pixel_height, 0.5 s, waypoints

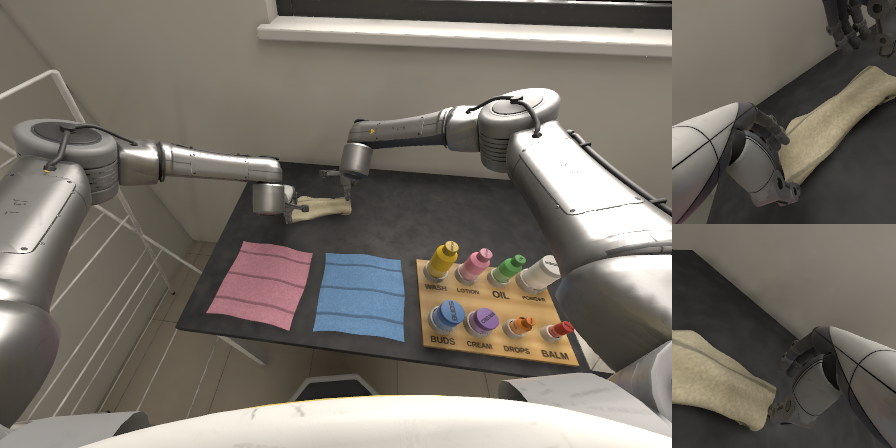R 38 606 616, 0 100 0, 3 0 100, 47, tips 13 19 134, 25 82 136, 6 83 135, -12 84 131. L -151 642 548, 0 100 9, 1 9 -100, 56, tips 13 -15 134, 25 -87 136, 6 -87 135, -11 -88 131. Base. Head -4 52. Camera 693, 0 79 61, 100 0 0

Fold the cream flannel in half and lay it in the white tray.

R342191067501500500501t500500500i500500500m500500500r500499500 L291209053498496500501t500500500i500500500m500500500r500500500 B500500500
